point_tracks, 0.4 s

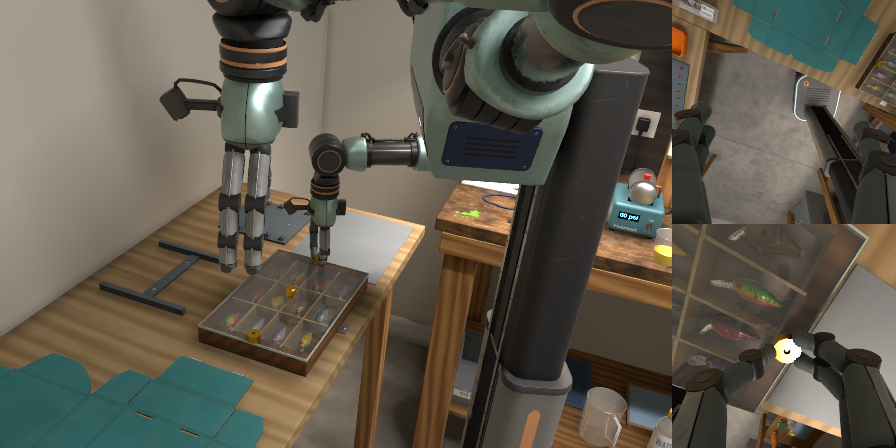R -33 69 1396, -7 88 46, -15 -47 87, 14, tips 0 -15 144, 12 16 146, -12 16 145. L -84 -5 651, -7 88 46, 3 -46 89, 126, tips 0 75 145, 12 -74 147, -12 -74 147. Base. Camera 763, 7 -88 -46
0: (322.8, 205.2, 1.341)
1: (320.7, 259.1, 1.382)
2: (318.6, 251.1, 1.411)
3: (0.000, -0.015, 0.144)
4: (0.012, 0.016, 0.146)
5: (-0.012, 0.016, 0.145)
10: (252.1, 102.3, 0.595)
11: (261.2, 188.2, 0.716)
12: (239.4, 255.1, 0.586)
13: (0.000, 0.075, 0.145)
14: (0.012, -0.074, 0.147)
15: (-0.012, -0.074, 0.147)
base: (0.000, 0.000, 0.000)

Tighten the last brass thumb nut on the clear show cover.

0: (321.3, 204.7, 1.341)
1: (315.1, 256.2, 1.390)
2: (321.7, 253.2, 1.403)
3: (0.000, 0.008, 0.132)
4: (0.012, -0.003, 0.139)
5: (-0.012, -0.002, 0.139)
10: (251.9, 102.3, 0.595)
11: (261.1, 188.2, 0.716)
12: (239.3, 255.0, 0.586)
